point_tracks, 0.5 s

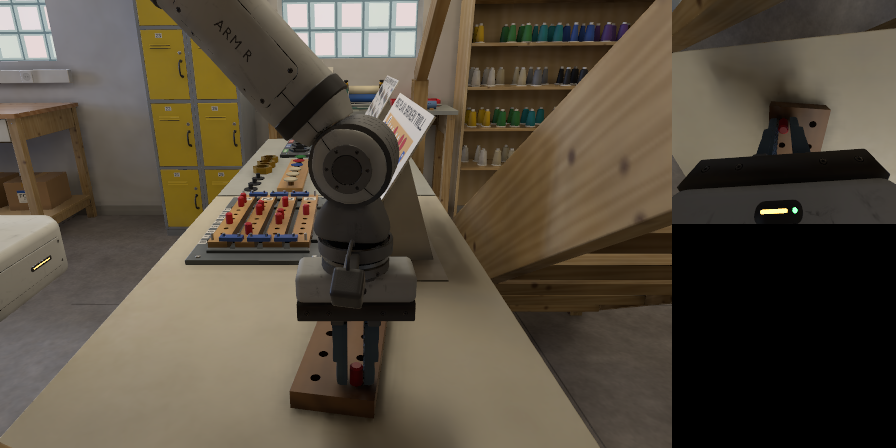R 20 152 476, 1 94 35, -100 1 2, 16. Camera 348, -1 -94 -35
0: (354.5, 265.2, 0.434)
1: (371.9, 368.7, 0.476)
2: (337.1, 368.7, 0.477)

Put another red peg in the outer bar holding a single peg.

0: (354.5, 246.6, 0.429)
1: (364.4, 352.9, 0.471)
2: (344.6, 352.9, 0.471)
